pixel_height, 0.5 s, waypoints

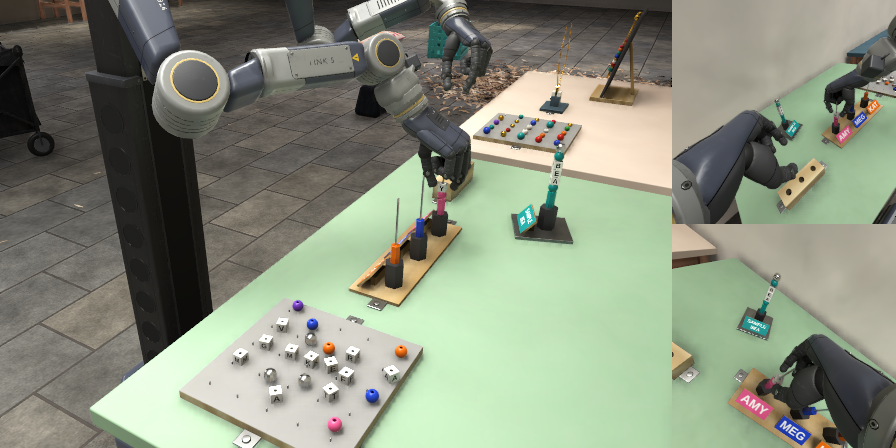R 185 391 898, 5 99 13, 92 0 -40, 11, tips 15 28 125, 15 65 125, 7 44 74, -10 40 66, -21 39 59. L 242 282 1130, -21 91 -36, -63 15 76, 18, tips 15 -23 124, 15 -71 126, 6 -43 74, -10 -40 66, -21 -39 59. Base. Camera 487, 0 47 88, 100 0 0

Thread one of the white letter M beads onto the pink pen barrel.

R435144172500503500501t500500500i500500500m500500501r500500500l500500500 L457083205500500500499t500500500i500501499m500500500r500500500l500500500 B500500500
